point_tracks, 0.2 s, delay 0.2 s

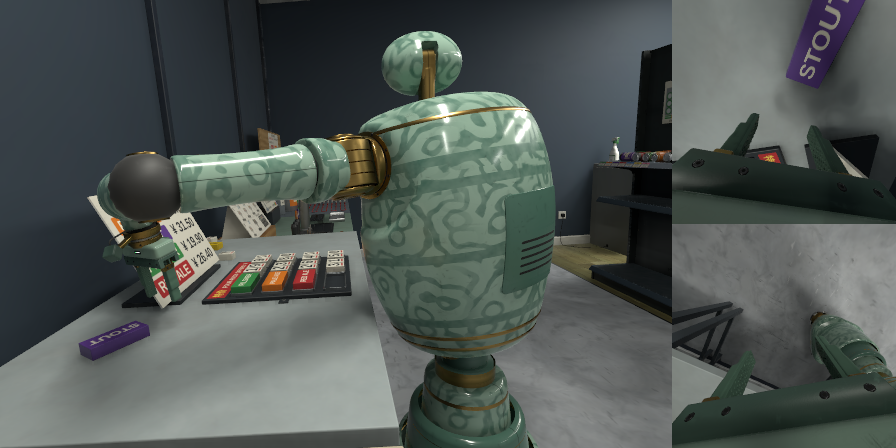R 326 -69 1316, 7 98 18, 69 8 -72, 85. L -374 148 811, 14 93 33, -89 -3 46, 68. Base. Camera 1188, -7 -98 -18
0: (427.2, 168.9, 1.295)
1: (415.4, 202.7, 1.354)
2: (441.4, 204.1, 1.279)
10: (144.9, 240.7, 0.772)
11: (148.6, 289.4, 0.832)
12: (175.9, 294.1, 0.791)
base: (0.000, 0.000, 0.000)

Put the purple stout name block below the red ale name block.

10: (91.1, 259.8, 0.699)
11: (103.8, 310.1, 0.764)
12: (126.7, 318.2, 0.716)
